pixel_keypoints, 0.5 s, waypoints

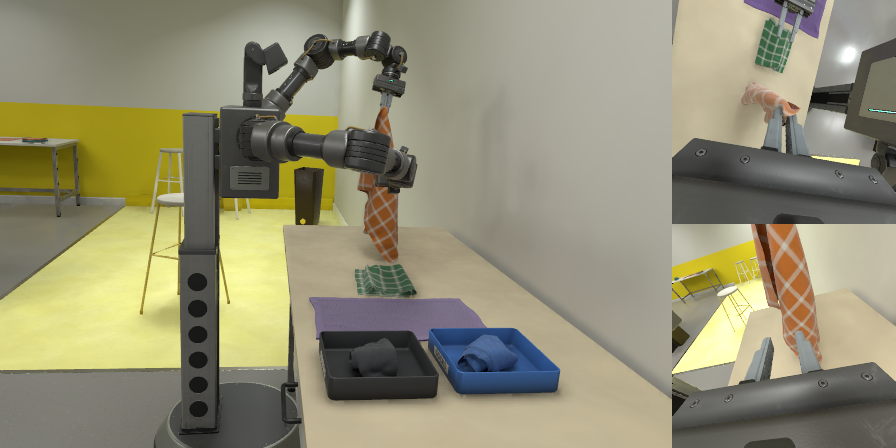R 167 -133 1786, -13 6 99, 99 3 13, 31. L 174 -408 1961, -19 96 -19, -96 -22 -18, 7. Base. Camera 1385, 5 -97 -22

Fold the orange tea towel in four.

R558430504542436504557437504 L553283500545328501549330499 B500500500
